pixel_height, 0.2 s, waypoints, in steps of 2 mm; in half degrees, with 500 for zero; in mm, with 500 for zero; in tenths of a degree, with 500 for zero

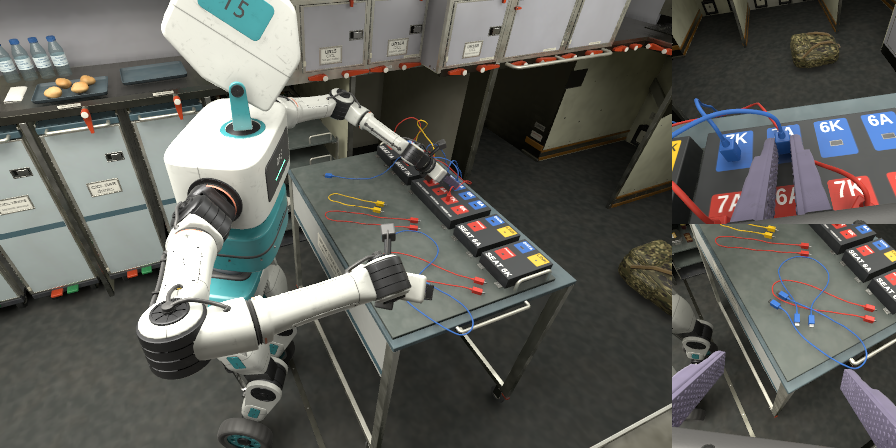R 120 659 577, 15 78 61, 97 0 -23, 128. L 444 851 1255, 71 63 30, 39 0 -92, 15. Base. Camera 1728, 1 64 77, 100 -1 0

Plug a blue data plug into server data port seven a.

R389287534500500500500 L450188424499500506485 B500500500
